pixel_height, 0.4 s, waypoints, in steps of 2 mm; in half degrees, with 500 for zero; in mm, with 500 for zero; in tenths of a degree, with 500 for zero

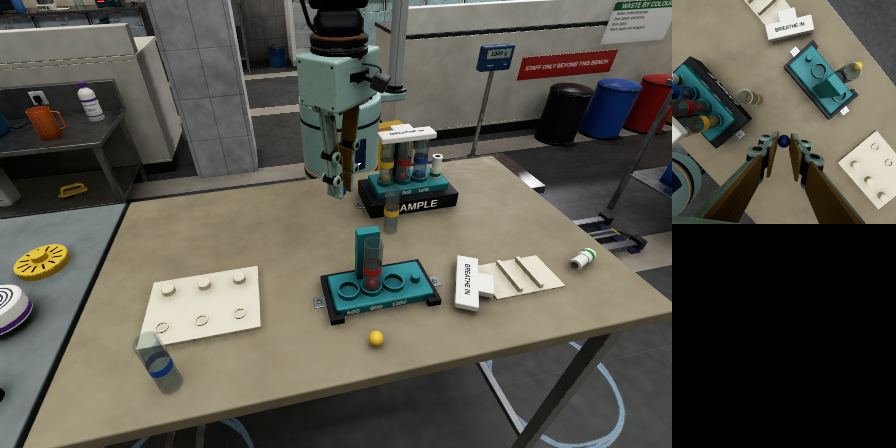R 0 365 600, -1 100 0, -60 0 -80, 23. Base. Camera 1369, -2 61 79, 100 2 0

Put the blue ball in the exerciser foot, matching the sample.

R379191526500448499497 B500500500
